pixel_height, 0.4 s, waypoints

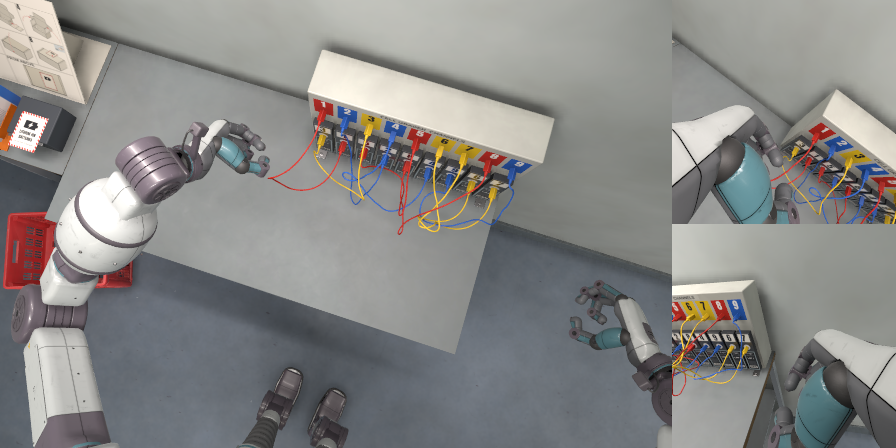R 496 1023 -25, -57 80 18, 38 7 92, 13, tips 24 35 133, 26 82 135, 9 55 93. L -148 908 279, 78 61 -11, 30 -53 -79, 13, tips 24 -35 133, 26 -82 135, 9 -54 93. Base. Camera 1286, -1 99 15, 100 1 0

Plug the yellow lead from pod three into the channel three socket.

R573309263500500500501t500500500i500501500m499500500 L223167371528543508501t500501500i500500500m500500500 B500500500
